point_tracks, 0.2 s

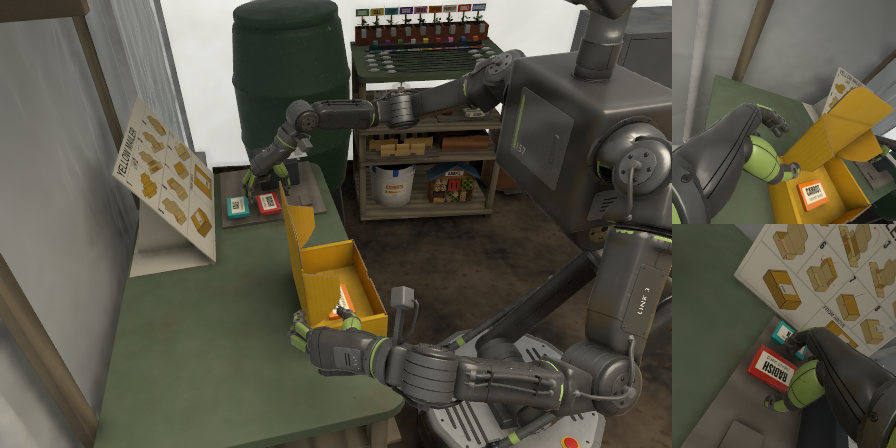R -173 -77 1256, 3 81 59, -96 19 -21, 75, tips 15 2 124, 24 92 125, 6 92 125, -10 41 66, -22 39 60. L -22 152 786, -21 -23 95, 97 -16 17, 50, tips 15 -14 125, 24 -79 125, 7 -79 125, -10 -40 66, -21 -39 60. Base. Camera 1504, -3 -81 -59
0: (263.6, 152.6, 1.186)
1: (286.5, 190.5, 1.266)
2: (250.7, 196.8, 1.246)
3: (0.015, 0.002, 0.124)
4: (0.024, 0.092, 0.125)
5: (0.006, 0.092, 0.125)
6: (-0.010, 0.041, 0.066)
7: (-0.022, 0.039, 0.060)
10: (336.7, 351.4, 0.672)
11: (342.1, 311.7, 0.792)
12: (300.3, 320.0, 0.780)
13: (0.015, -0.014, 0.125)
14: (0.024, -0.079, 0.125)
15: (0.007, -0.079, 0.125)
16: (-0.010, -0.040, 0.066)
17: (-0.021, -0.039, 0.060)
base: (0.000, 0.000, 0.000)

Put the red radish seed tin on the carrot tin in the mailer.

0: (263.4, 156.5, 1.192)
1: (282.1, 194.6, 1.270)
2: (255.0, 199.6, 1.254)
3: (0.015, 0.014, 0.124)
4: (0.024, 0.079, 0.125)
5: (0.006, 0.080, 0.125)
10: (336.7, 351.4, 0.672)
11: (342.2, 311.7, 0.792)
12: (300.3, 320.1, 0.780)
13: (0.015, -0.015, 0.125)
14: (0.024, -0.079, 0.126)
